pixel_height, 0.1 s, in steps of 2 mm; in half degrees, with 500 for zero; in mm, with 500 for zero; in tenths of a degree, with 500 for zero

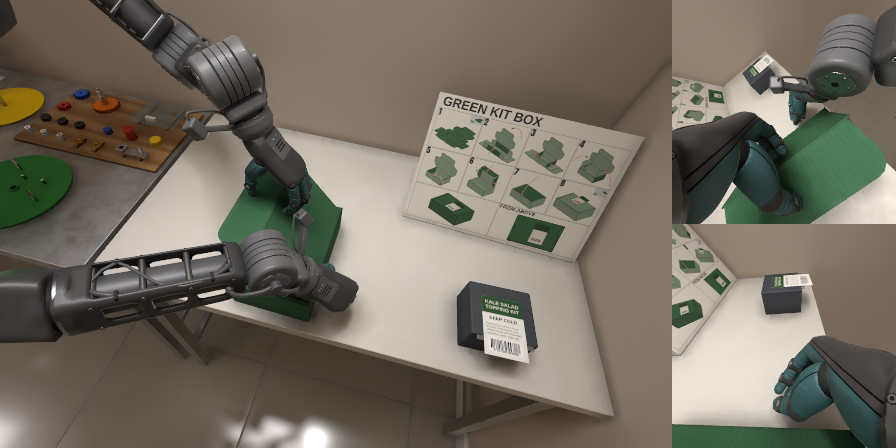R 43 591 316, 8 82 57, 85 25 -46, 4, tips 15 38 124, 21 56 125, 4 56 125, -12 57 121. L -87 454 398, -25 96 8, -92 -26 29, 54, tips 15 -13 124, 21 -81 125, 4 -81 125, -12 -81 122. Base. Camera 1455, 5 79 61, 100 -7 0

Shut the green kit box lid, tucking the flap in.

R337274430501499500499i500500500m500499500r500500500 L270198500500500500499t499499501i500500500m500499500r500501500
